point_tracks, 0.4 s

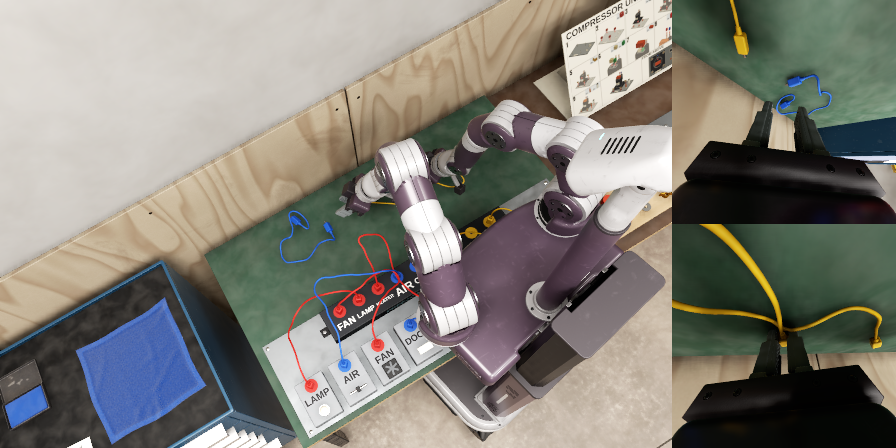R 241 -158 1722, -38 4 92, -56 79 -26, 15. L 21 -49 1591, -45 28 85, -23 88 -41, 33. Base. Camera 1554, -12 -39 -91
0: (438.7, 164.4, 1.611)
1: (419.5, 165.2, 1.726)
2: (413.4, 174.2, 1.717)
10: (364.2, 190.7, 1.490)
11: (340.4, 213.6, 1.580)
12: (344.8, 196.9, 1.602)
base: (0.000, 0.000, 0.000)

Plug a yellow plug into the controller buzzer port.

0: (438.8, 161.5, 1.600)
1: (418.2, 164.4, 1.713)
2: (414.6, 169.6, 1.708)
10: (364.3, 190.2, 1.490)
11: (340.5, 213.1, 1.581)
12: (344.9, 196.4, 1.603)
